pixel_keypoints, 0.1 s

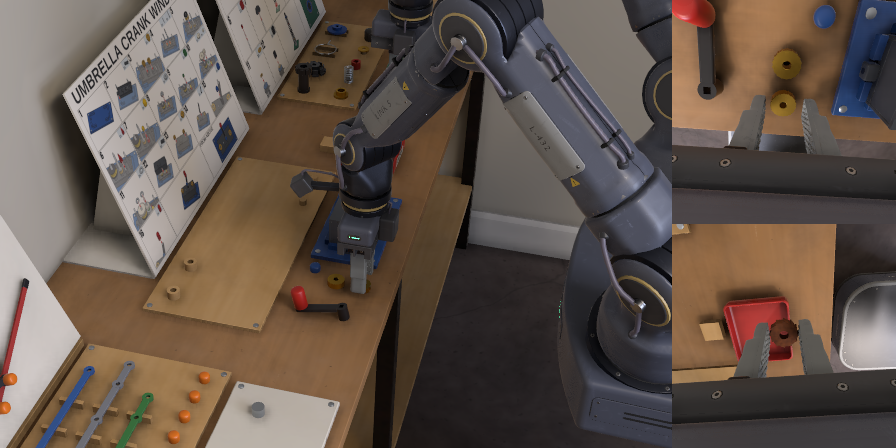R 114 -225 1827, -2 80 60, 96 17 -20, 26. L 37 71 1572, -1 80 59, 26 -57 78, 33. Base. Camera 1010, 1 -81 -59

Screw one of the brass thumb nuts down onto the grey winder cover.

R572193500557291499579295501 L528481504529566504520601504 B500500500
